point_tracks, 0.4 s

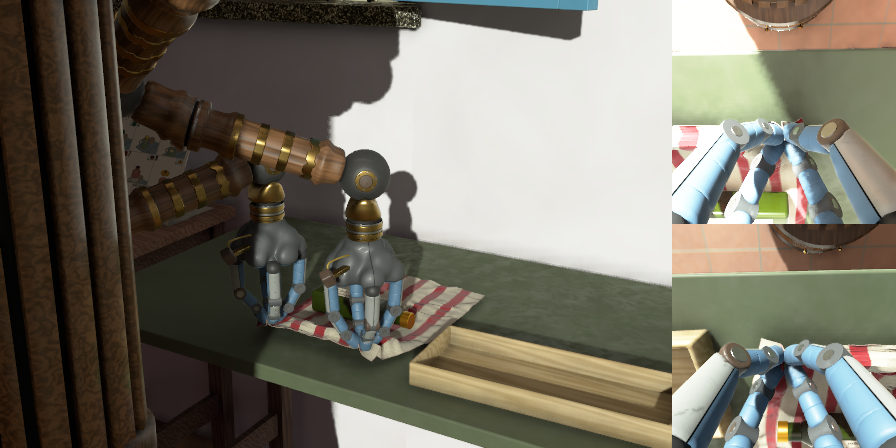R 47 191 1443, 1 95 31, -21 -30 93, 5, tips 0 -12 179, 12 0 178, 0 12 180, -13 0 179. L -117 161 1537, 1 95 31, -98 7 -20, 3, tips 0 11 178, 10 -2 176, 0 -11 177, -13 -1 179. Base. Camera 675, -1 -95 -31
0: (363.1, 269.9, 1.406)
1: (364.5, 339.6, 1.432)
2: (361.0, 333.4, 1.455)
3: (0.000, -0.012, 0.179)
4: (0.012, 0.000, 0.178)
5: (0.000, 0.012, 0.180)
6: (-0.013, 0.000, 0.179)
10: (267.4, 249.7, 1.500)
11: (263.2, 313.3, 1.535)
12: (275.7, 312.1, 1.539)
13: (0.000, 0.011, 0.178)
14: (0.010, -0.002, 0.176)
15: (0.000, -0.011, 0.177)
16: (-0.013, -0.001, 0.179)
base: (0.000, 0.000, 0.000)

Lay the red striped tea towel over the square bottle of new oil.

0: (375.1, 249.2, 1.428)
1: (375.1, 318.4, 1.452)
2: (372.2, 314.0, 1.471)
3: (0.000, 0.018, 0.157)
4: (-0.028, 0.000, 0.146)
5: (0.000, -0.031, 0.144)
6: (0.030, 0.000, 0.144)
10: (280.7, 230.9, 1.523)
11: (275.9, 294.3, 1.556)
12: (286.7, 293.5, 1.560)
13: (0.000, -0.016, 0.158)
14: (-0.024, 0.000, 0.148)
15: (0.000, 0.027, 0.146)
16: (0.028, 0.000, 0.145)
